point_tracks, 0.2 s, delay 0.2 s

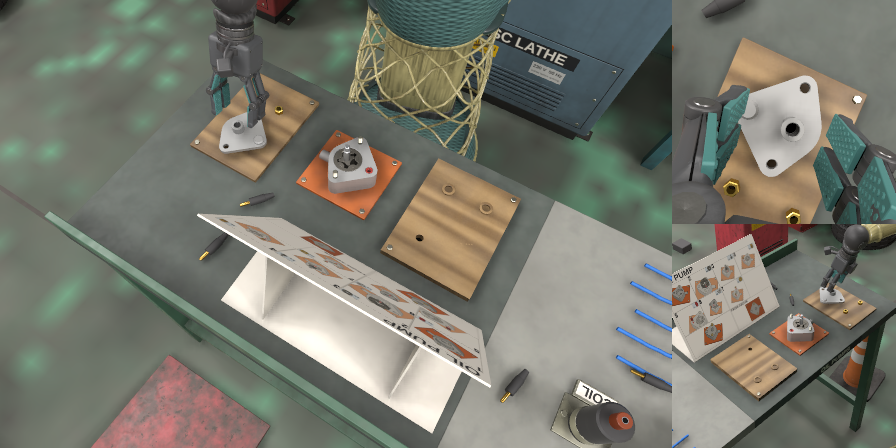R -190 -224 922, -12 68 73, -91 -36 19, 66. Camera 824, 0 -45 -89
0: (235.2, 49.3, 0.835)
1: (257.0, 114.6, 0.914)
2: (218.4, 100.6, 0.931)

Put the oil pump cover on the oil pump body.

0: (229.0, 48.7, 0.842)
1: (250.0, 113.9, 0.921)
2: (212.3, 99.1, 0.937)
